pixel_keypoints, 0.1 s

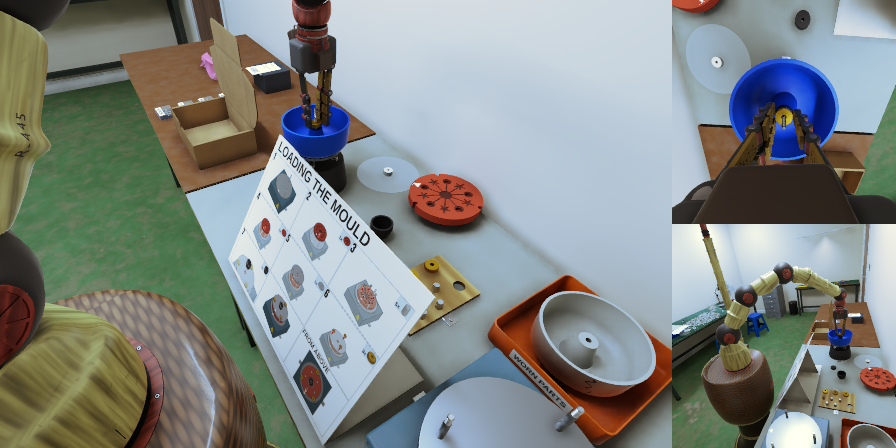R -49 -258 892, -1 73 69, -80 41 -44, 28. Base. Camera 613, 1 -73 -69

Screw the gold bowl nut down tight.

R477266501491340492467342509 B500500500
